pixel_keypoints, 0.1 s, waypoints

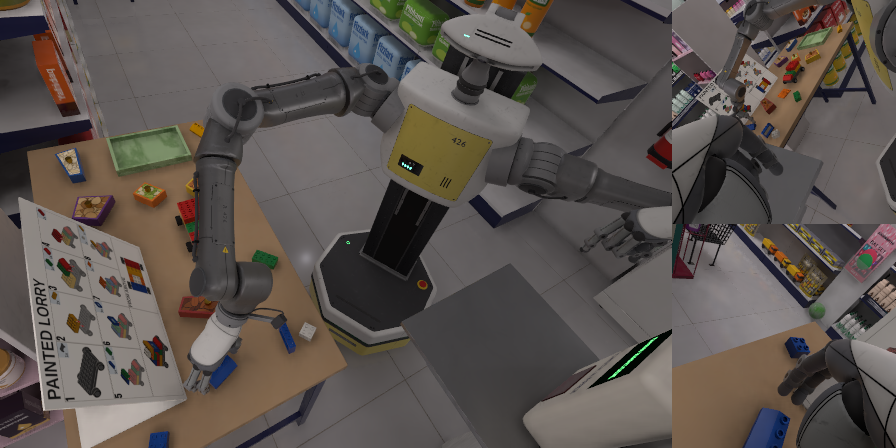R -249 307 773, -16 62 77, -58 58 -58, 77, tips 11 5 133, 26 98 135, 7 98 135, -11 43 71. L 535 52 703, -16 61 77, 98 16 7, 55, tips 11 -2 134, 16 -100 136, 7 -47 80, -11 -44 71. Base. Camera 867, 16 -61 -77

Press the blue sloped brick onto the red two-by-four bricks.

R379688521399694514369741523t501506500i500494500m500495500r500500500 L825480499788543499755535500t500499500i500501500m500500500r500500499 B500501500
